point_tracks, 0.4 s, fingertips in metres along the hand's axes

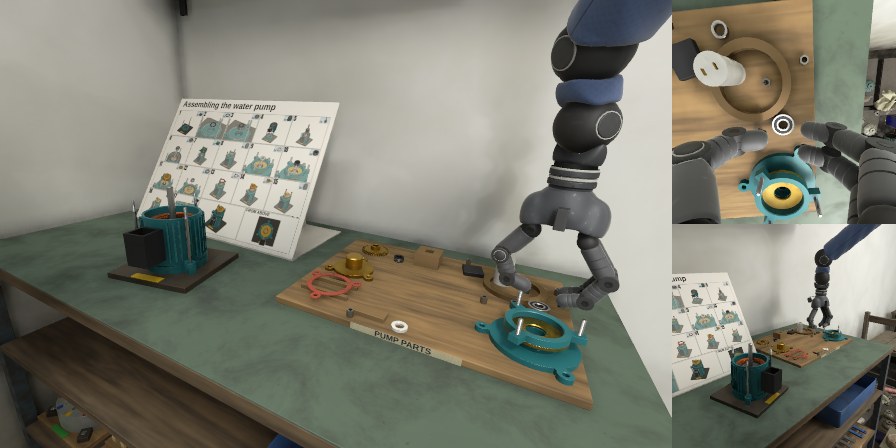R 331 115 538, -4 95 30, 80 21 -56, 36, tips 0 -30 159, 15 28 160, -15 28 160. Base. Camera 303, 4 -95 -30
0: (559.6, 223.5, 0.503)
1: (522.2, 289.3, 0.554)
2: (562.2, 300.8, 0.522)
3 thumb: (0.000, -0.030, 0.159)
4 index: (0.015, 0.028, 0.160)
5 middle: (-0.015, 0.028, 0.160)
base: (0.000, 0.000, 0.000)

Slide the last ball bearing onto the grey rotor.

0: (556.2, 230.3, 0.513)
1: (519.8, 294.2, 0.564)
2: (558.9, 305.8, 0.533)
4 index: (0.015, 0.029, 0.160)
